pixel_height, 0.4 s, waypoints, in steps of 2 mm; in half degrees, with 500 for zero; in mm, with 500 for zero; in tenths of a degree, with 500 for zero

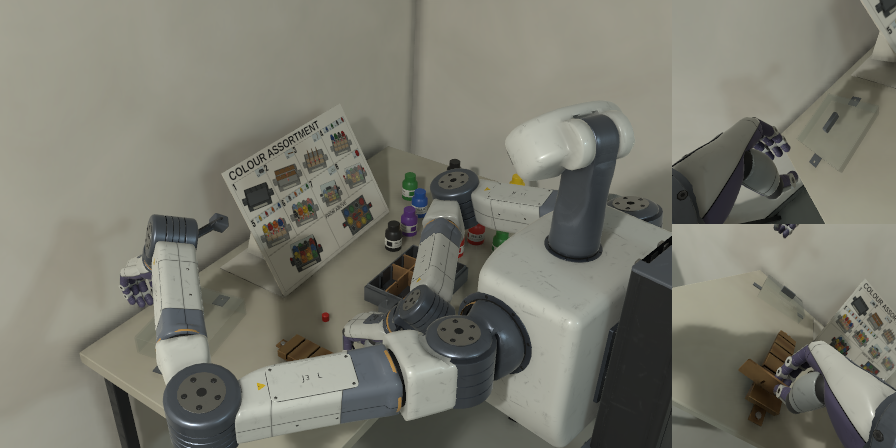R 23 1001 1049, -10 99 8, -79 -13 60, 0, tips 16 40 123, 24 51 125, 6 51 125, -10 40 63, -21 38 55. L -327 861 1070, 0 100 0, 68 0 -73, 30, tips 15 -24 124, 21 -69 126, 4 -69 125, -12 -70 122, -28 -72 109. Base. Camera 1833, -1 55 84, 100 2 0

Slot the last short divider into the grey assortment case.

R360335441500485500500t505537478i494481490m498480487r500501501l500501500 L161301486t500500500i500500500m500501500r500500500l500500500 B500500500
